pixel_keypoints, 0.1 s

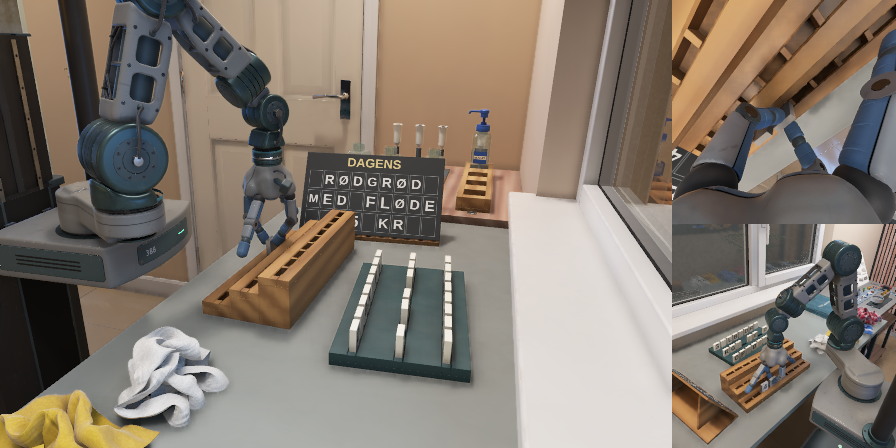R -136 27 1071, 0 94 35, -95 -11 29, 6, tips 0 -12 158, 126 0 136, 0 13 158, -126 0 136. Base. Camera 449, 1 -94 -33

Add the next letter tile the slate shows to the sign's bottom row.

R433436504439519502431518501t500506497i500500499m500490495r500500500 B500500500
